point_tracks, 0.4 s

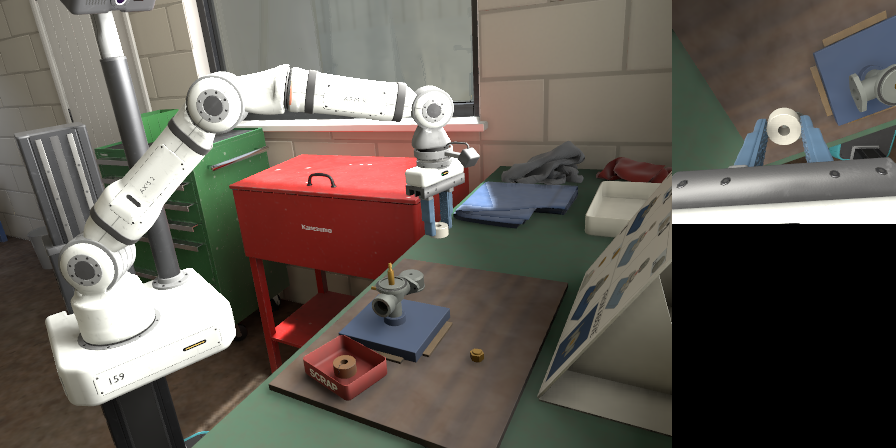R 196 3 971, 13 93 34, -78 31 -54, 35. Base. Camera 1348, -12 -93 -35
0: (433.3, 163.5, 0.930)
1: (446.9, 219.9, 0.987)
2: (427.5, 229.0, 0.956)
base: (0.000, 0.000, 0.000)

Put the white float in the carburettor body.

0: (402.6, 164.2, 0.862)
1: (417.3, 225.6, 0.916)
2: (398.4, 234.0, 0.890)
